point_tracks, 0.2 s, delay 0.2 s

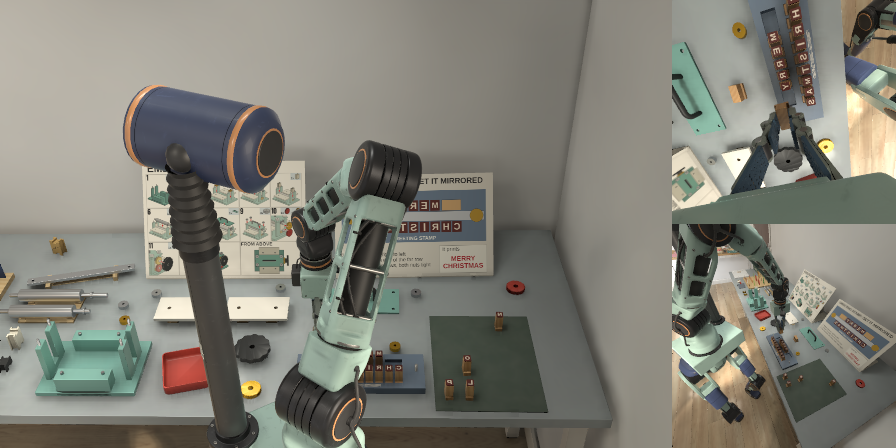R -33 222 1600, 4 81 58, -3 58 -81, 17. Base. Camera 2015, -4 -82 -58
0: (316.8, 283.7, 1.530)
1: (320.2, 320.4, 1.615)
2: (319.4, 332.3, 1.585)
base: (0.000, 0.000, 0.000)

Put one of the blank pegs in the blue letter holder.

0: (321.3, 303.8, 1.543)
1: (324.6, 340.5, 1.625)
2: (323.7, 350.1, 1.601)
